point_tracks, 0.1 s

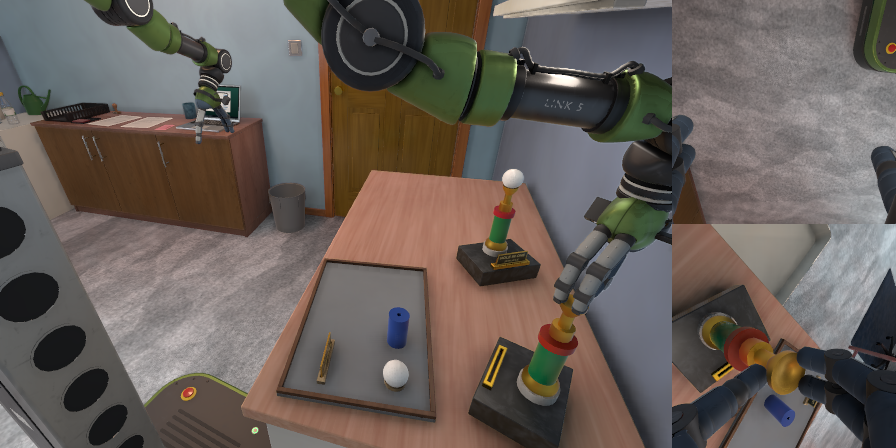R 310 98 440, -50 86 13, -68 -29 -68, 21, tips 0 -21 145, 12 18 145, -12 18 145. L -420 -313 1177, 2 87 50, -44 46 -77, 126, tips 0 75 145, 12 -74 147, -12 -74 147. Base. Camera 535, -2 -86 -50
0: (631.4, 219.1, 0.424)
1: (577.8, 300.9, 0.454)
2: (571.4, 296.5, 0.426)
3: (0.000, -0.021, 0.145)
4: (0.012, 0.018, 0.145)
5: (-0.012, 0.018, 0.145)
10: (206.4, 96.3, 1.117)
11: (197.8, 138.3, 1.120)
12: (228.1, 127.7, 1.233)
13: (0.000, 0.075, 0.145)
14: (0.012, -0.074, 0.147)
15: (-0.012, -0.074, 0.147)
base: (0.000, 0.000, 0.000)

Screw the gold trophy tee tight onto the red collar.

0: (592.9, 210.7, 0.444)
1: (566.2, 298.5, 0.464)
2: (576.1, 301.6, 0.418)
3: (0.000, -0.026, 0.145)
4: (0.012, 0.025, 0.146)
5: (-0.012, 0.025, 0.146)
10: (206.4, 96.3, 1.117)
11: (197.8, 138.3, 1.120)
12: (228.2, 127.6, 1.233)
